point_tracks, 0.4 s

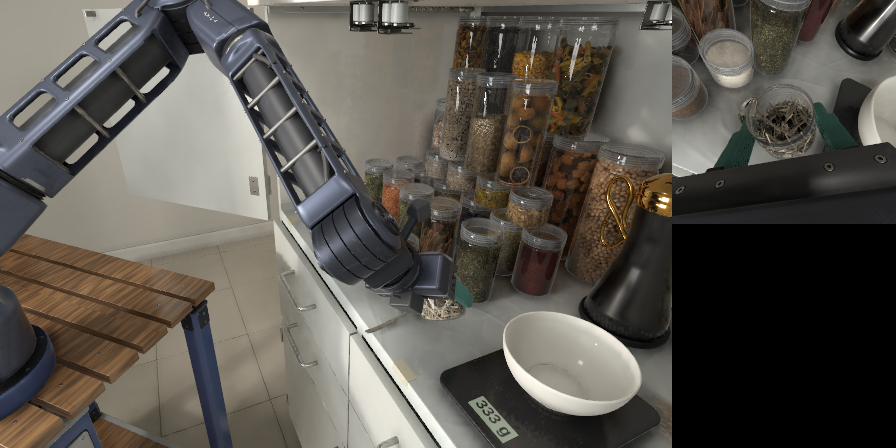R 158 111 612, 61 42 68, 77 -8 -64, 67. Camera 453, 0 -89 -46
0: (400.4, 269.8, 0.530)
1: (414.2, 295.7, 0.640)
2: (468.1, 297.9, 0.584)

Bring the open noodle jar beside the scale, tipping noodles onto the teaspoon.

0: (408.1, 268.8, 0.544)
1: (416.0, 310.3, 0.640)
2: (466.6, 299.0, 0.605)
